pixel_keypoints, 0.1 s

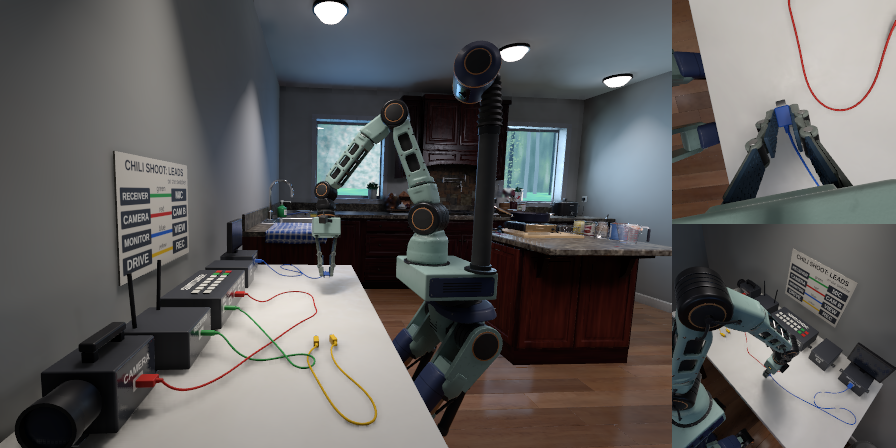R -34 161 1150, 1 99 -17, -98 -2 -17, 20. Base. Camera 352, 2 -100 -10

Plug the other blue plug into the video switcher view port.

R484515500486566492478566500 B500500500
